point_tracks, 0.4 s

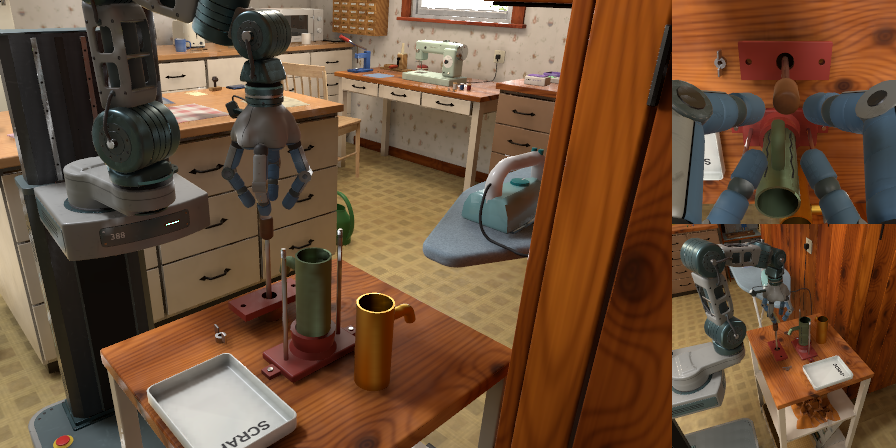R -114 -43 913, -1 92 40, 100 4 -5, 45, tips 0 -32 157, 32 0 157, 0 32 158, -32 0 158. Camera 564, 2 -92 -40
0: (264.7, 126.9, 0.866)
1: (248.3, 196.7, 0.915)
2: (286.7, 198.0, 0.912)
3: (0.000, -0.032, 0.157)
4: (0.032, 0.000, 0.157)
5: (0.000, 0.032, 0.158)
6: (-0.032, 0.000, 0.158)

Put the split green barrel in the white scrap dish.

0: (295.4, 137.6, 0.802)
1: (273.9, 211.9, 0.852)
2: (319.2, 213.6, 0.848)
3: (0.000, -0.037, 0.157)
4: (0.037, 0.000, 0.157)
5: (0.000, 0.037, 0.157)
6: (-0.037, 0.000, 0.157)
